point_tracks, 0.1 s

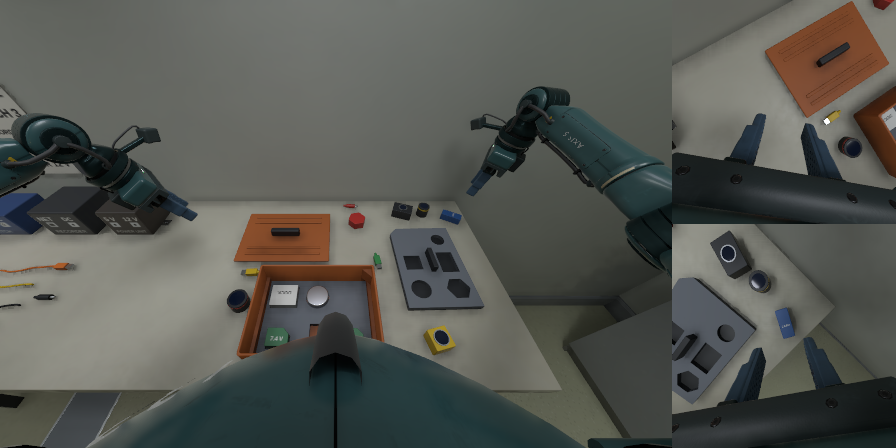R 371 -103 599, -15 62 77, 56 -59 58, 46. L -332 -33 492, 30 42 86, 71 50 -50, 43. Base. Head 0 46. Camera 497, 0 -70 -72
0: (507.2, 144.8, 0.506)
1: (471.2, 190.8, 0.580)
2: (476.3, 178.7, 0.618)
10: (122.8, 175.3, 0.389)
11: (189.4, 214.9, 0.476)
12: (178.6, 201.6, 0.507)
base: (0.000, 0.000, 0.000)
head: (-0.001, 0.801)

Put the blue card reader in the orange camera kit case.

0: (497.6, 156.8, 0.530)
1: (464.5, 199.7, 0.603)
2: (469.3, 187.2, 0.642)
10: (122.9, 175.3, 0.389)
11: (189.5, 214.9, 0.476)
12: (178.6, 201.6, 0.507)
head: (0.001, 0.798)
